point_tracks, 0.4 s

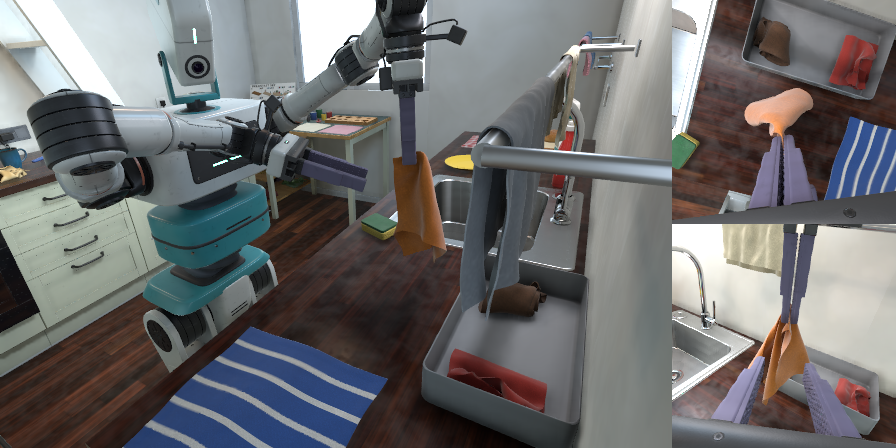R 45 -87 747, 95 30 2, -12 44 -89, 50. L 134 -123 718, 11 92 39, -11 40 -91, 3. Base. Camera 1444, -6 -90 -44
0: (298.8, 158.2, 0.744)
1: (359.9, 171.4, 0.778)
2: (357.6, 183.8, 0.716)
10: (405.4, 87.6, 0.672)
11: (408.3, 157.6, 0.708)
12: (407.7, 154.7, 0.728)
base: (0.000, 0.000, 0.000)

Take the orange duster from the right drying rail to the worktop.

0: (297.1, 157.5, 0.736)
1: (358.2, 170.6, 0.776)
2: (356.9, 183.5, 0.710)
10: (411.0, 85.8, 0.673)
11: (410.0, 156.1, 0.709)
12: (408.3, 153.2, 0.731)
